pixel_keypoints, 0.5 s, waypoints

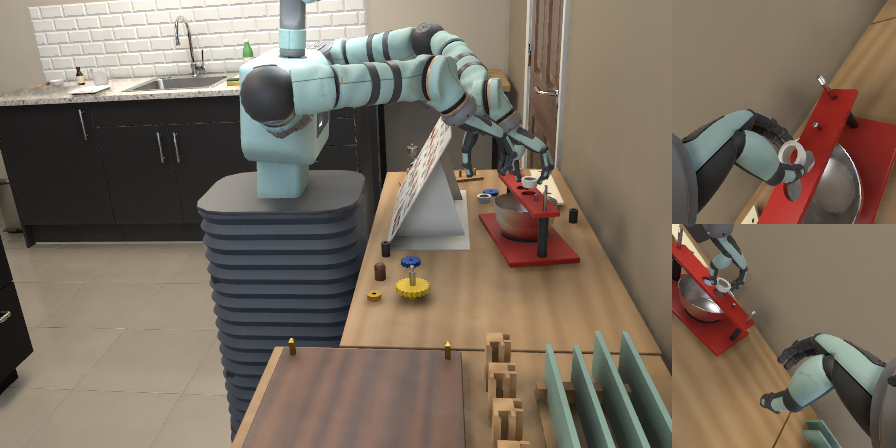R 275 -99 1163, 7 93 37, 100 -9 3, 46, tips 12 10 105, 20 68 106, 5 69 105. L 429 -101 1403, 7 93 37, -92 -8 38, 31, tips 13 -17 104, 20 -60 105, 5 -60 105. Base. Camera 605, -7 -93 -36

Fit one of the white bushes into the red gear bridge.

R649322501628422501667416501t500500500i500500500m500499500 L693354501683433499700434503t500489498i499505499m501505499 B500500500
